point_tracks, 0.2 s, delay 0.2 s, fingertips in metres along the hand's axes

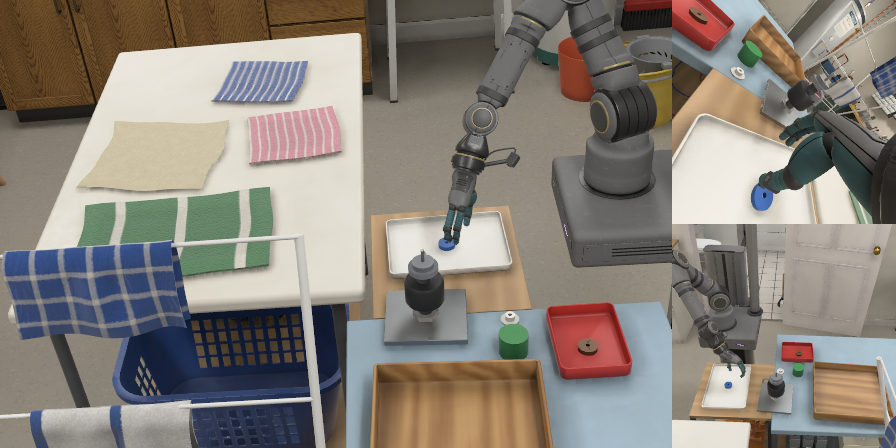R 243 11 1888, 2 82 57, -47 51 -72, 52, tips 13 7 105, 17 72 106, 4 72 105. Base. Camera 1221, -10 -80 -59
0: (462.8, 176.3, 1.820)
1: (466.3, 219.4, 1.914)
2: (452.3, 238.3, 1.862)
3 thumb: (0.013, 0.007, 0.105)
4 index: (0.017, 0.072, 0.106)
5 middle: (0.004, 0.072, 0.105)
base: (0.000, 0.000, 0.000)

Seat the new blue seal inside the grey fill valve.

0: (442.9, 178.0, 1.862)
1: (454.2, 218.3, 1.955)
2: (434.9, 237.4, 1.911)
3 thumb: (0.013, 0.006, 0.105)
